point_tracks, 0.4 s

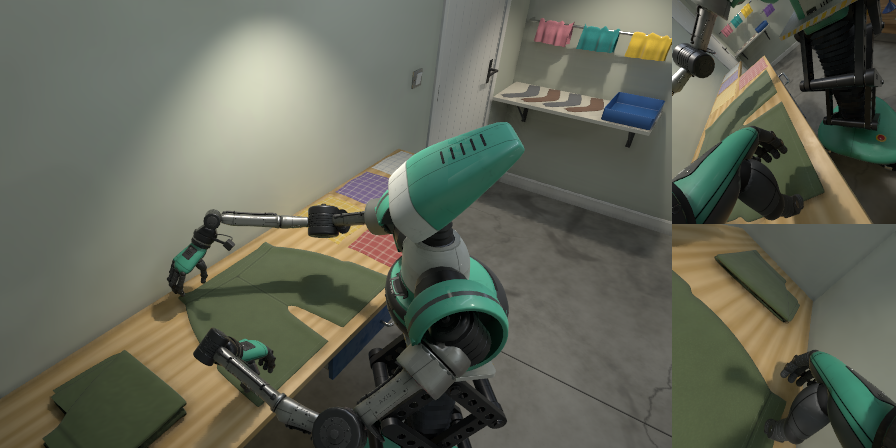R -440 189 1485, -8 79 61, -67 41 -62, 62, tips 15 8 125, 21 85 126, 4 86 125, -12 86 122, -27 88 109. L -195 384 1214, 0 83 55, -58 45 -68, 62, tips 15 -9 125, 21 -85 126, 4 -85 125, -12 -86 122, -27 -88 110. Base. Camera 1924, 1 -83 -56
0: (187.0, 255.4, 1.412)
1: (202.6, 278.5, 1.511)
2: (179.6, 291.6, 1.460)
3: (0.015, 0.008, 0.125)
4: (0.021, 0.085, 0.126)
5: (0.004, 0.086, 0.125)
6: (-0.012, 0.086, 0.122)
7: (-0.027, 0.088, 0.109)
10: (252.7, 343.1, 1.148)
11: (245.4, 387.7, 1.186)
12: (268.1, 366.1, 1.242)
13: (0.015, -0.009, 0.125)
14: (0.021, -0.085, 0.126)
15: (0.004, -0.085, 0.125)
16: (-0.012, -0.086, 0.122)
17: (-0.027, -0.088, 0.110)
base: (0.000, 0.000, 0.000)

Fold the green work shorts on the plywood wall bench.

0: (187.4, 255.5, 1.417)
1: (203.0, 278.5, 1.515)
2: (180.0, 291.5, 1.464)
4: (0.021, 0.085, 0.125)
5: (0.004, 0.085, 0.125)
10: (252.5, 343.2, 1.151)
11: (245.2, 387.6, 1.189)
12: (268.1, 366.1, 1.244)
13: (0.015, -0.008, 0.125)
14: (0.021, -0.085, 0.125)
15: (0.004, -0.086, 0.125)
